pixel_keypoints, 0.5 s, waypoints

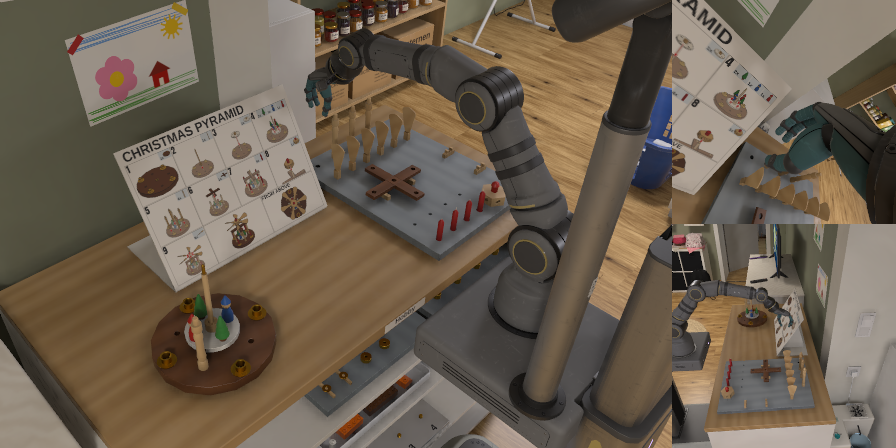R -37 -257 1471, -6 73 68, -56 -59 58, 30, tips 12 18 105, 20 61 106, 5 60 105. Base. Camera 971, 1 -78 -63

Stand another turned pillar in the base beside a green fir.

R486250501491333500476314502t500499500i500500500m500500500 B500408500
